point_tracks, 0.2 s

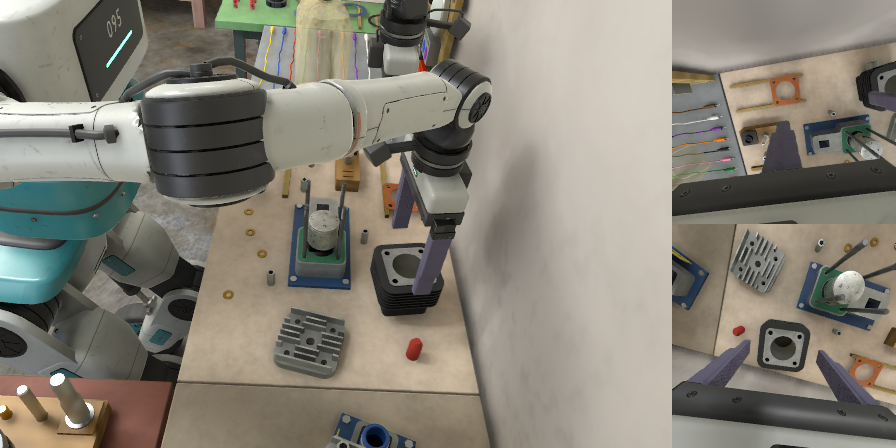R 109 40 735, -8 70 70, -14 -71 69, 116. L 86 -162 875, -7 71 70, -2 70 -71, 0. Base. Camera 644, 8 -71 -70
0: (427.5, 188.7, 0.650)
1: (422.2, 288.0, 0.688)
2: (399.1, 218.0, 0.782)
10: (394.9, 65.6, 0.791)
11: (384.8, 133.1, 0.868)
12: (384.2, 126.5, 0.883)
base: (0.000, 0.000, 0.000)

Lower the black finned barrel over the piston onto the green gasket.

0: (427.5, 188.6, 0.650)
1: (422.2, 288.0, 0.687)
2: (399.1, 217.9, 0.781)
10: (400.6, 67.2, 0.808)
11: (389.5, 133.2, 0.885)
12: (388.9, 126.7, 0.899)
